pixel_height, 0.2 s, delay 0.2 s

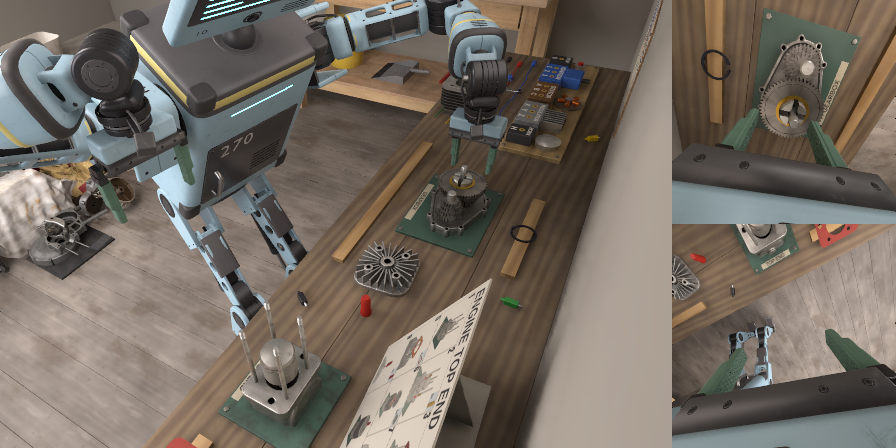R -301 455 594, 0 100 0, -68 0 -73, 110. L 277 658 928, 0 100 1, -87 0 50, 68. Base. Camera 800, -3 67 75, 100 5 0

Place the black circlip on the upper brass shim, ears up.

R154194345 L505182127500500500514 B500500500
